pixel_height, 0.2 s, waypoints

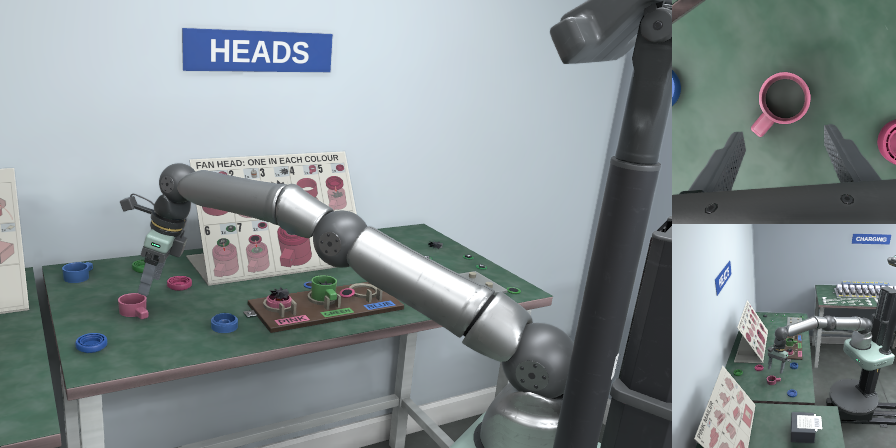R -349 571 1245, -28 96 0, 3 0 100, 72. Base. Camera 644, 2 32 95, 100 -6 0

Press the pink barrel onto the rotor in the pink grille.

R147282068500502502501 B500500500
